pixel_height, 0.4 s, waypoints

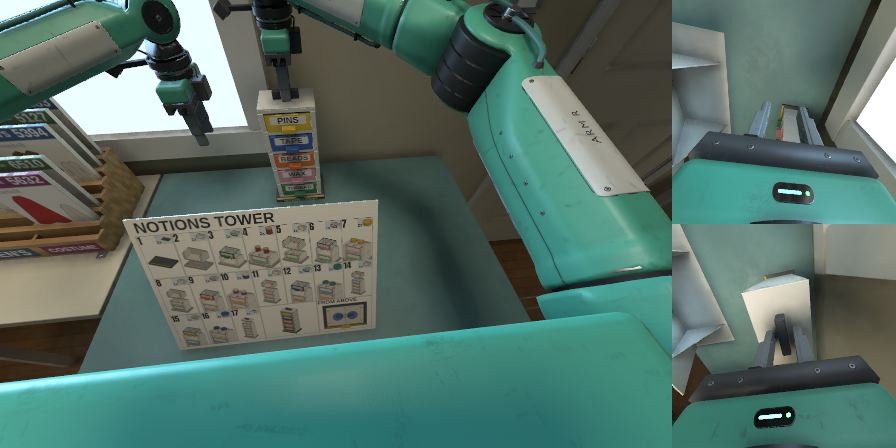R -112 276 564, 0 100 0, -11 0 99, 27. L -290 327 481, 0 100 -2, -11 2 99, 40. Base. Head -6 54. Camera 586, 0 81 58, 100 0 0

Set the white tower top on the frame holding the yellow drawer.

R286081330501500500500 L203132260500500500500 B501501500 E500500
